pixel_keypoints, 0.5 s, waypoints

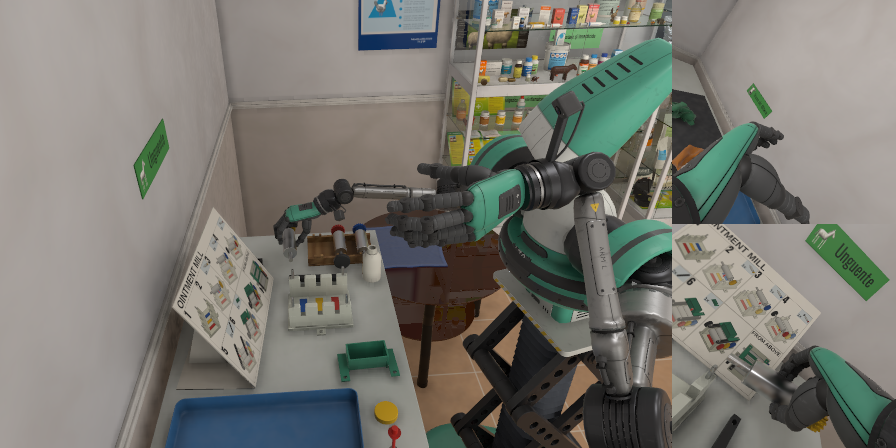R -140 50 1508, -34 82 47, -93 -22 -30, 33, tips 15 22 124, 23 70 125, 7 70 125, -10 42 56, -22 42 51. L 99 -45 655, -89 -12 43, 43 -52 74, 96, tips 15 12 123, 21 -106 124, 4 -106 125, -13 -107 122, -28 -104 102. Base. Camera 986, -2 -84 -53

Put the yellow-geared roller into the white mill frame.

R507526423486575418475566419t503529491i498485496m499486495r500500500l500500500 L671460499 B500500500
